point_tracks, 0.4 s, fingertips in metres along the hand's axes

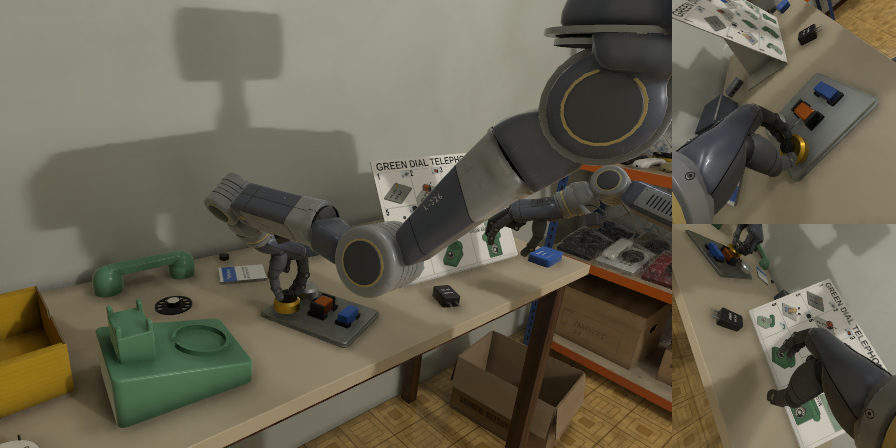R 390 46 1034, -25 77 59, -92 -38 11, 63, tips 14 7 125, 24 85 125, 6 86 126, -9 40 66, -21 39 59. L -96 133 902, -5 94 34, -71 20 -68, 23, tips 16 -28 124, 24 -65 125, 6 -67 125, -10 -42 56, -22 -41 51. Base. Camera 489, 5 -94 -34
0: (534.4, 201.4, 0.963)
1: (525.0, 250.7, 1.029)
2: (489.9, 236.4, 1.038)
3 thumb: (0.014, 0.007, 0.125)
4 index: (0.024, 0.085, 0.125)
5 middle: (0.006, 0.086, 0.126)
6 ring: (-0.009, 0.040, 0.066)
7 little: (-0.021, 0.039, 0.059)
10: (287.5, 233.6, 0.862)
11: (277.8, 293.6, 0.887)
12: (294.8, 287.0, 0.916)
13 thumb: (0.016, -0.028, 0.124)
14 index: (0.024, -0.065, 0.125)
15 middle: (0.006, -0.067, 0.125)
16 ring: (-0.010, -0.042, 0.056)
17 little: (-0.022, -0.041, 0.051)
base: (0.000, 0.000, 0.000)

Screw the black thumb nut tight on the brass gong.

0: (534.7, 201.4, 0.962)
1: (525.3, 250.7, 1.029)
2: (490.0, 236.3, 1.038)
3 thumb: (0.015, 0.007, 0.125)
4 index: (0.024, 0.086, 0.125)
6 ring: (-0.010, 0.040, 0.066)
7 little: (-0.021, 0.040, 0.060)
10: (287.6, 233.8, 0.861)
11: (286.2, 296.2, 0.880)
12: (287.0, 285.2, 0.923)
13 thumb: (0.015, -0.026, 0.124)
14 index: (0.024, -0.067, 0.125)
16 ring: (-0.010, -0.041, 0.062)
17 little: (-0.022, -0.040, 0.055)
